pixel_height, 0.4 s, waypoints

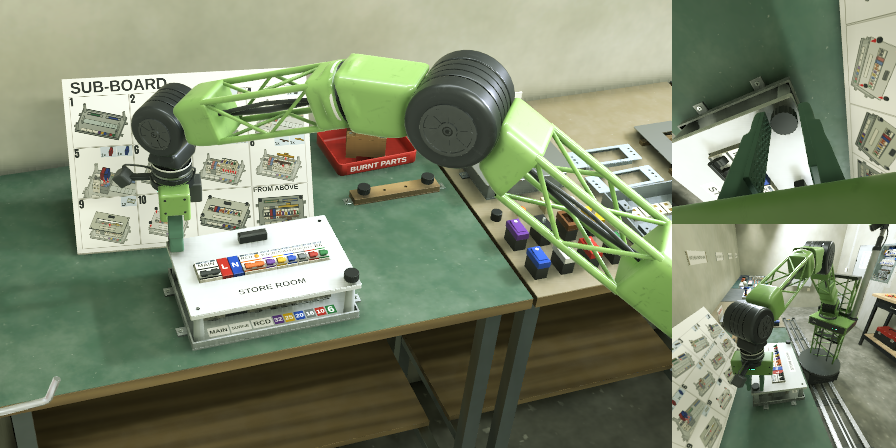R -209 1086 1332, 0 100 0, -18 0 98, 30. Base. Camera 1165, 3 61 79, 100 -5 0

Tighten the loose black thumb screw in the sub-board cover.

R175242078500426500500 B500500500
